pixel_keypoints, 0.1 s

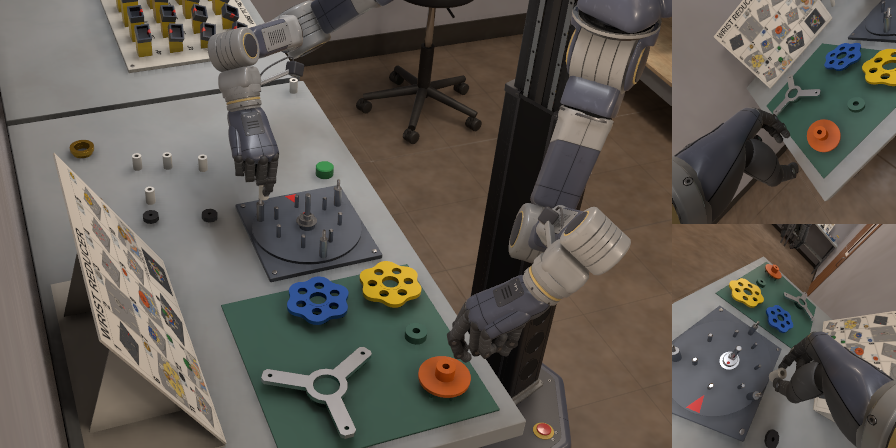R -127 -69 1690, -4 78 63, 35 60 -72, 5, tips 15 33 124, 16 61 125, 6 45 63, -10 43 56, -22 42 51. L 212 177 1377, -3 78 63, 100 -3 9, 41, tips 15 -19 124, 23 -75 125, 7 -75 126, -10 -40 66, -22 -39 60. Base. Camera 1125, 4 -78 -63

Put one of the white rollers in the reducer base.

R439369497438449496441459499t501510497i501489497m500500500r500500500l500500500 L658591500667682500628685500t500500500i500500500m500500500r500500499l500500499 B500500500
